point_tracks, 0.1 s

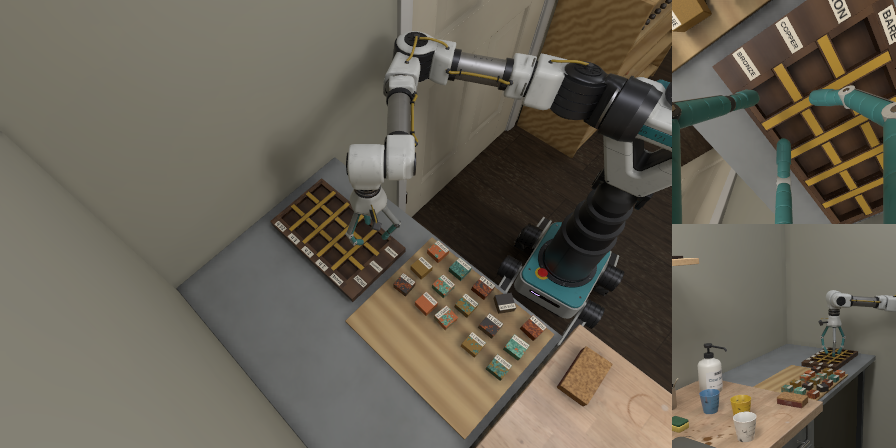R 90 23 1209, 10 50 86, -94 -23 25, 56, tips 0 -34 200, 30 17 199, -30 17 199. Base. Camera 1145, -11 -49 -87
0: (368.0, 207.1, 1.106)
1: (384.3, 235.3, 1.200)
2: (356.0, 228.5, 1.218)
3: (0.000, -0.034, 0.200)
4: (0.030, 0.017, 0.199)
5: (-0.030, 0.017, 0.199)
base: (0.000, 0.000, 0.000)

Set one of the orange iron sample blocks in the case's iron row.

0: (397.5, 221.3, 1.077)
1: (412.7, 246.7, 1.173)
2: (382.3, 244.4, 1.186)
4: (0.029, 0.017, 0.199)
